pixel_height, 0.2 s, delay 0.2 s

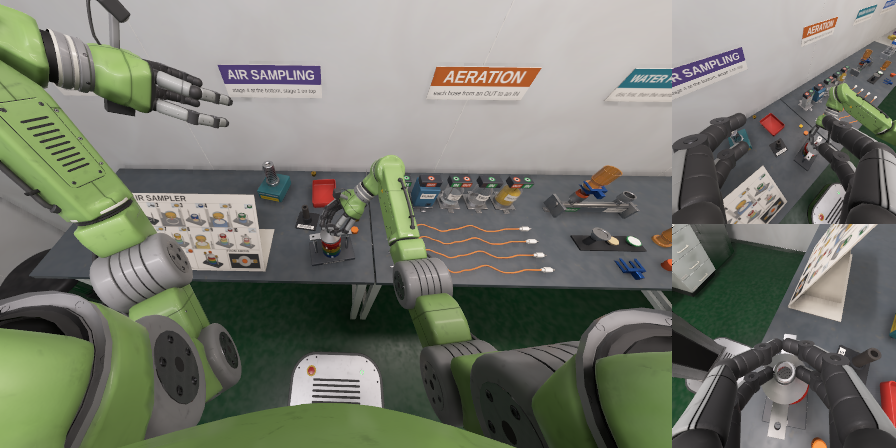R -27 598 410, -67 70 -24, -34 0 94, 0, tips 18 -8 146, 18 5 146, -18 20 147, -18 -19 147. L -235 206 418, 56 57 60, 73 0 -68, 85, tips 18 50 147, 18 -50 147, -18 -50 147, -18 50 147. Base. Camera 801, 0 82 57, 100 0 0

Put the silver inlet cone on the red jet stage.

R327224193500501500500t500503499i500495498m500494498r500506498 L206100594500500500501t500500500i500500500m500500500r500501500 B500500500
